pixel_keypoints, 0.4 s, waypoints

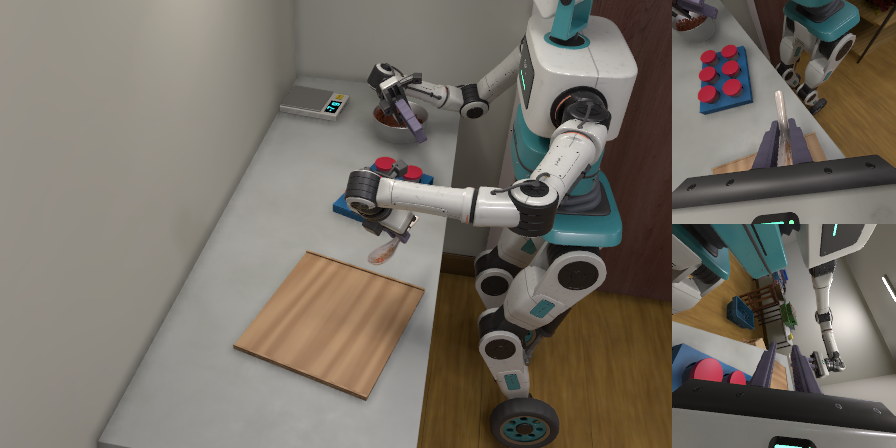R 210 -230 1725, 33 68 -65, -36 -54 -76, 27. L 138 22 1487, 34 33 88, 79 40 -46, 18. Base. Camera 1091, 1 -78 -63

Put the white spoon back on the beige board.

R563323500 L543561435558599441544592437 B500500500
